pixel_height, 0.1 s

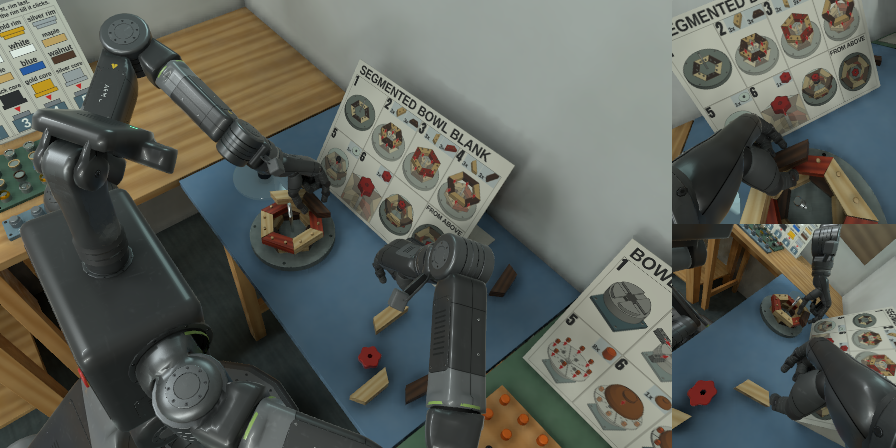R 97 809 481, 0 100 0, -62 0 78, 22, tips 15 22 124, 15 73 125, 6 44 74, -10 40 66, -21 39 59. L -54 860 726, 21 94 -26, -82 2 -58, 21, tips 15 -22 125, 15 -72 125, 6 -44 73, -10 -40 64, -22 -39 58. Base. Camera 931, -1 79 61, 100 1 0

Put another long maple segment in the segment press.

R391292102500500500499t500499500i500500500m500500499r500500500l500500500 L313198082500500500499t500500500i500500500m500500500r500500501l501500501 B500500500
